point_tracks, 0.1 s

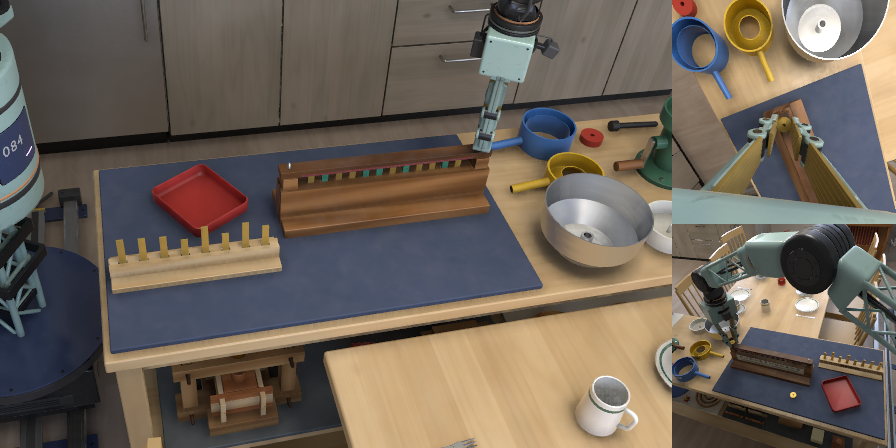R 287 -172 1522, -8 72 69, -26 66 -71, 25. Base. Camera 1081, 8 -72 -69
0: (497.5, 81.5, 1.438)
1: (485.2, 127.2, 1.538)
2: (482.3, 140.6, 1.506)
base: (0.000, 0.000, 0.000)

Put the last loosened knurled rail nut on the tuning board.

0: (497.8, 80.1, 1.436)
1: (484.8, 129.6, 1.527)
2: (483.4, 135.6, 1.513)
